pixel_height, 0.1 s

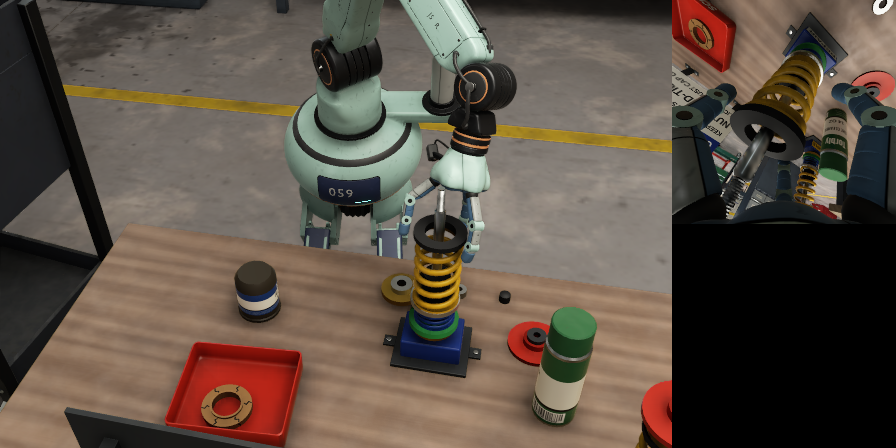R 143 829 926, -24 92 -33, 97 20 -13, 116, tips 0 -66 147, 57 33 147, -57 33 147. Base. Camera 1097, -3 65 76, 100 4 0

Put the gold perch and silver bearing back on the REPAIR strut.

R444233272500508500501t500500500i500500500m500500500 B500500500
